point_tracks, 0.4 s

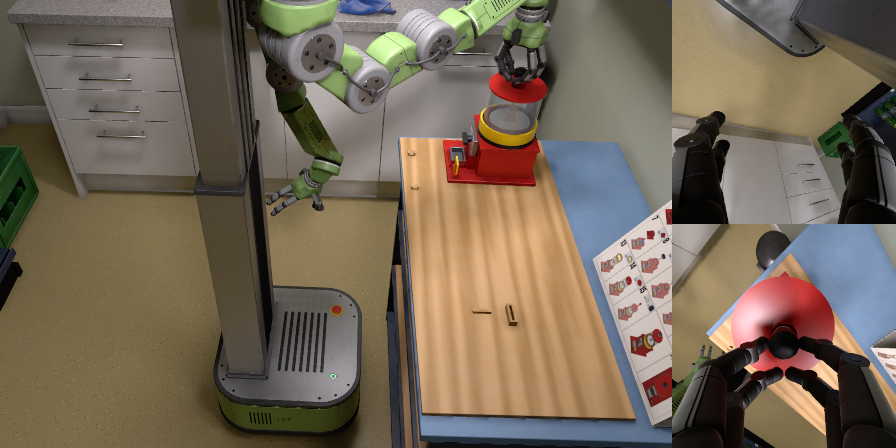R 430 -353 1505, 2 71 70, 75 46 -49, 31, tips 19 -23 147, 18 24 147, -18 9 142, -18 -9 142. L -133 -64 1962, -44 44 79, -82 17 -55, 126, tips 18 74 147, 18 -74 147, -18 -74 147, -18 74 147. Base. Camera 1939, 1 -71 -70
0: (525.1, 28.3, 1.421)
1: (506.2, 71.5, 1.517)
2: (525.0, 78.8, 1.492)
3: (0.019, -0.023, 0.147)
4: (0.018, 0.024, 0.147)
5: (-0.018, 0.009, 0.142)
6: (-0.018, -0.009, 0.142)
10: (307.7, 183.9, 1.867)
11: (271.6, 206.2, 1.921)
12: (311.8, 199.0, 2.002)
13: (0.018, 0.074, 0.147)
14: (0.018, -0.074, 0.147)
15: (-0.018, -0.074, 0.147)
16: (-0.018, 0.074, 0.147)
base: (0.000, 0.000, 0.000)

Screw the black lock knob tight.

0: (534.9, 29.7, 1.415)
1: (510.6, 77.6, 1.497)
2: (536.2, 74.1, 1.507)
3: (0.018, -0.030, 0.147)
4: (0.018, 0.031, 0.147)
5: (-0.018, 0.029, 0.147)
6: (-0.018, -0.030, 0.147)
10: (307.8, 183.9, 1.867)
11: (271.7, 206.3, 1.921)
12: (311.9, 199.0, 2.002)
